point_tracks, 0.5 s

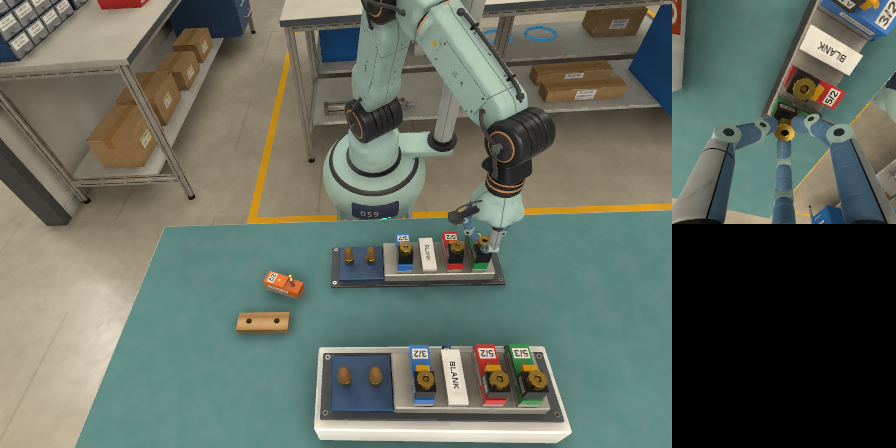R 298 32 778, 9 65 76, 12 -76 64, 19, tips 0 -17 147, 16 9 146, -16 9 147. Base. Camera 758, -8 -65 -76
0: (497.9, 197.3, 0.687)
1: (485.4, 247.0, 0.765)
2: (483.0, 231.5, 0.790)
3: (0.000, -0.017, 0.147)
4: (0.016, 0.009, 0.146)
5: (-0.016, 0.009, 0.147)
base: (0.000, 0.000, 0.000)

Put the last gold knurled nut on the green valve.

0: (496.3, 201.7, 0.695)
1: (483.7, 247.6, 0.778)
2: (482.2, 238.0, 0.793)
3: (0.000, -0.008, 0.143)
4: (0.005, 0.003, 0.141)
5: (-0.004, 0.002, 0.141)
